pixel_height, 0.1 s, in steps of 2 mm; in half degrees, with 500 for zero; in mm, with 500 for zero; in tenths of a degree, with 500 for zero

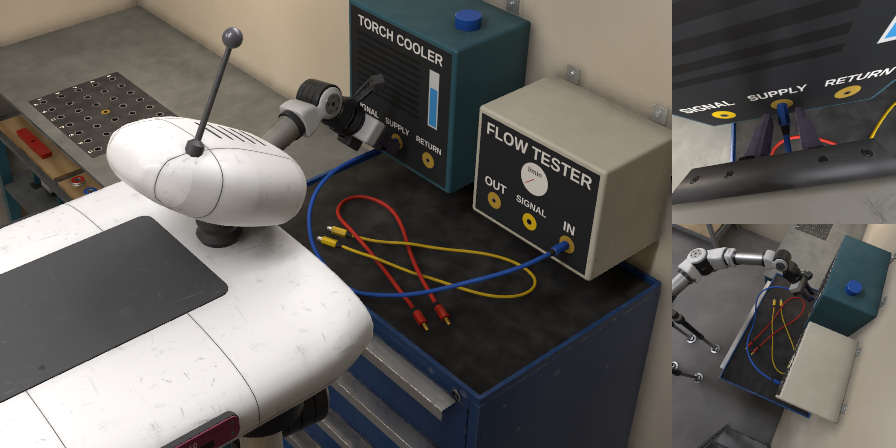R 79 1033 1702, 56 68 47, 64 0 -77, 32. Base. Camera 2143, -1 58 81, 100 2 0

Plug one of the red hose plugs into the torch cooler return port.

R377138564500504500500 B500500500
